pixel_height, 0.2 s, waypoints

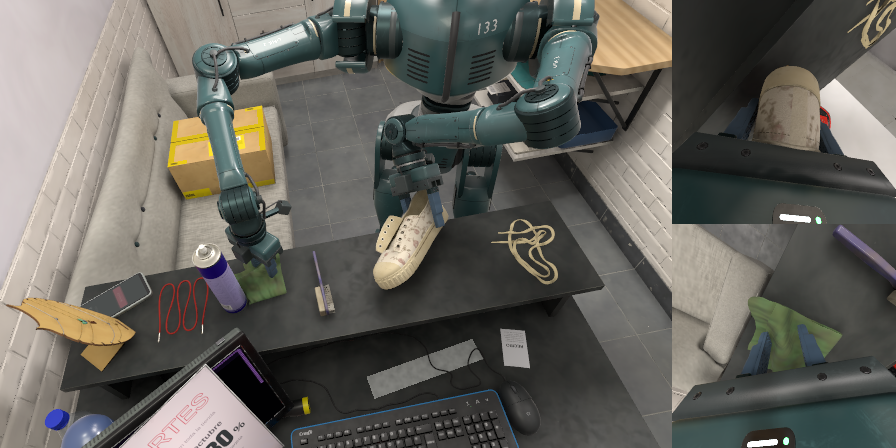R -230 766 493, -1 100 0, 81 1 -59, 38. L 129 733 562, 20 67 -72, 63 -65 -43, 66. Base. Camera 785, -7 79 61, 100 9 0

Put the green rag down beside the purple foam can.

R263262027500501500512 L427225048508493515490 B500500500
